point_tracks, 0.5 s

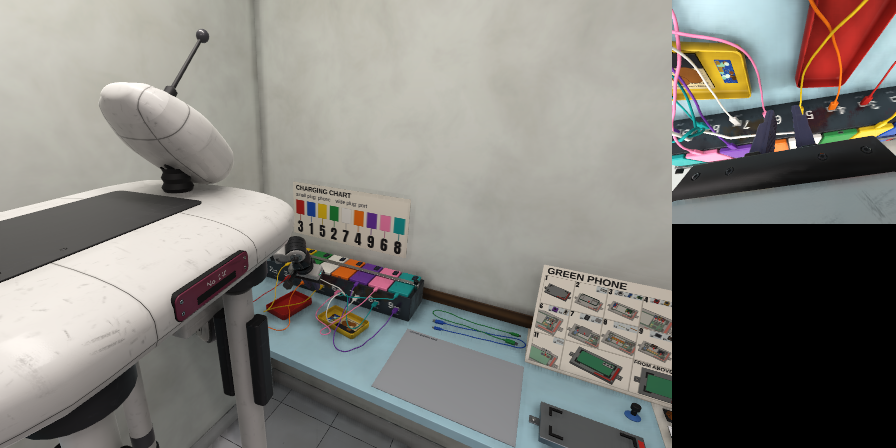R -81 222 1286, 20 64 74, -91 -15 38, 23. Base. Camera 752, 2 -94 -34
0: (303.5, 266.3, 1.197)
1: (317.7, 286.1, 1.278)
2: (307.1, 283.5, 1.294)
base: (0.000, 0.000, 0.000)

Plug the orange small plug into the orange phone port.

0: (273.9, 255.7, 1.177)
1: (281.9, 279.8, 1.256)
2: (269.6, 280.2, 1.252)
